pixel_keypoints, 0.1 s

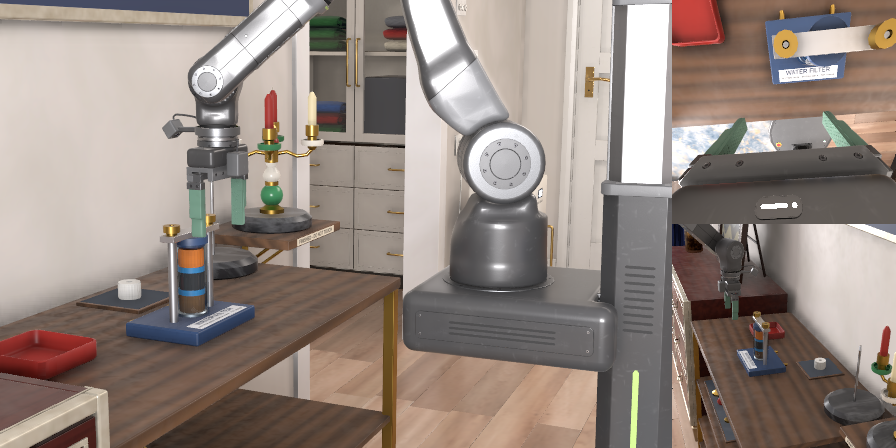R -183 -2 1565, 0 98 18, 41 -16 90, 110. Base. Camera 476, 0 -98 -18

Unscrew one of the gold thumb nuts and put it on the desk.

R381377503364496517400484489 B500500500
